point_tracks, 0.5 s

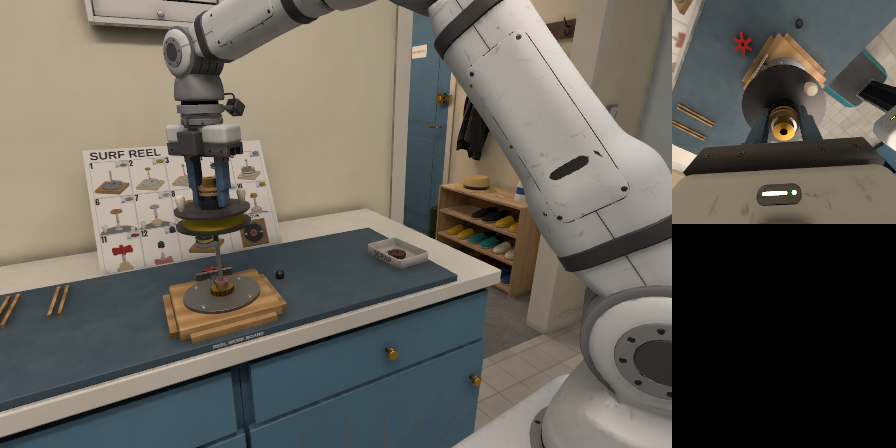R -210 -43 654, 1 95 32, 95 9 -31, 38. Camera 381, -1 -95 -31
0: (201.7, 123.9, 0.616)
1: (195.9, 196.1, 0.663)
2: (225.3, 198.5, 0.645)

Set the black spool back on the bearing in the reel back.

0: (204.3, 132.2, 0.619)
1: (207.1, 204.1, 0.661)
2: (217.1, 205.2, 0.655)
